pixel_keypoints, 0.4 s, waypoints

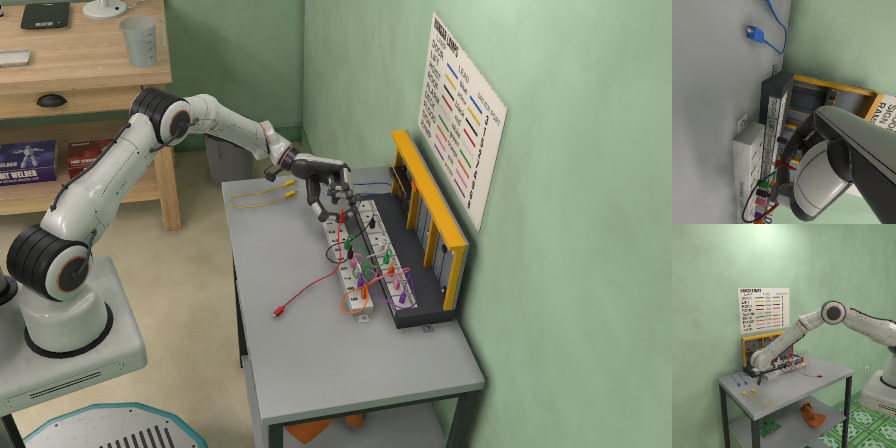R 19 -10 1796, 34 89 -31, 92 -25 29, 0, tips 25 52 154, 27 80 156, 9 64 89, -15 62 79, -31 59 72. Base. Camera 2033, 4 -76 -65

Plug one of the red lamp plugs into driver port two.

R490440506502503507509500507t501508497i501492496m500500500r499500500l501500501 B500500500
